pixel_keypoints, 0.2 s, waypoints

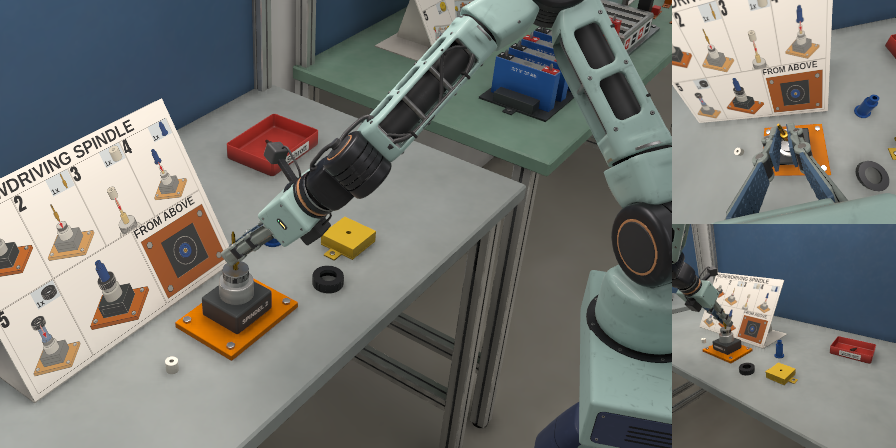R -147 38 1361, -63 41 66, 44 -51 74, 12. Camera 977, 3 -81 -59

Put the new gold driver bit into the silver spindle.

R449488501398543505406532498
